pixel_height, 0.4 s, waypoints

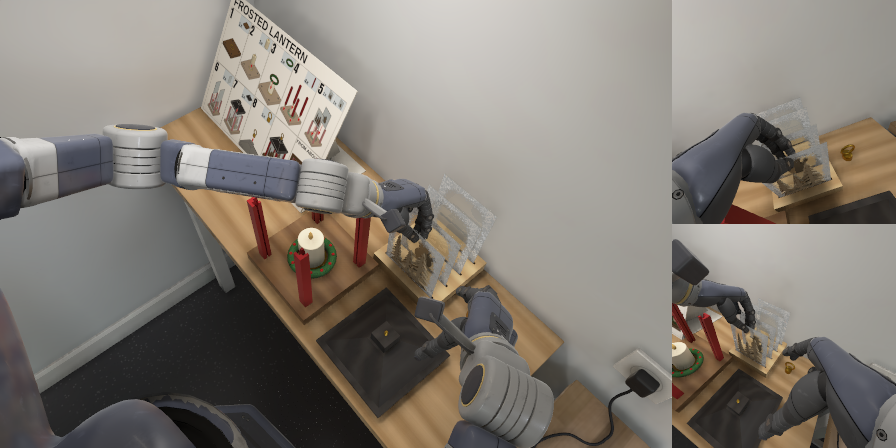R 161 667 274, -32 91 28, 65 0 76, 96, tips 15 -12 123, 24 104 125, 6 106 125, -10 40 66, -21 39 59. L 142 715 454, 33 93 -16, -72 13 -68, 0, tips 15 -42 124, 24 -54 125, 6 -54 125, -10 -40 59, -21 -40 54. Base. Camera 900, 1 83 55, 100 -1 0

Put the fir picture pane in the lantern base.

R444313232500478494467t500521501i500478500m500479500r500500499l500500500 L417224212500500500500t503482493i498507497m499508496r500499498l500499498 B500500500
